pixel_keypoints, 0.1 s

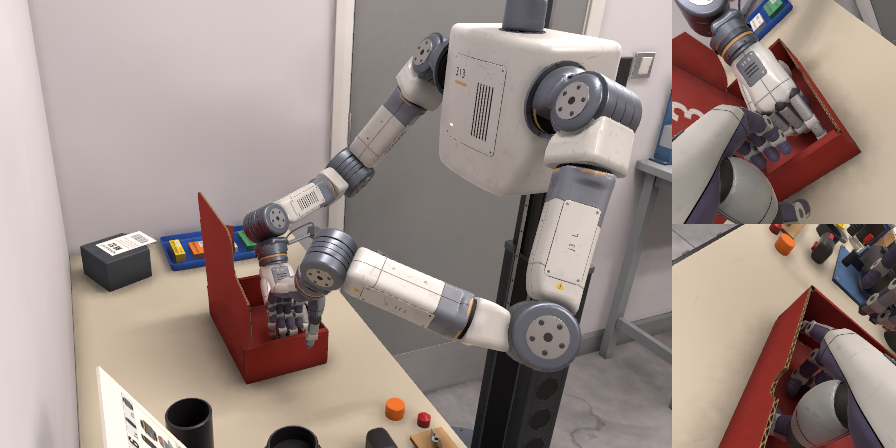R -93 215 1204, -4 92 38, 41 36 -84, 55, tips 16 31 123, 25 136 106, 4 67 125, -13 66 122, -27 69 109. L -59 187 1053, -9 91 40, 44 40 -81, 47, tips 15 -16 124, 21 -77 125, 4 -78 125, -12 -78 121, -28 -80 109. Base. Camera 710, 4 -91 -41

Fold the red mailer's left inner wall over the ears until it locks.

R455586503447650505462680500t499496502i501507493m500499500r500500500l500500500 L469569500473675497457643501t500500500m500501500r500500500l501501500 B500500500
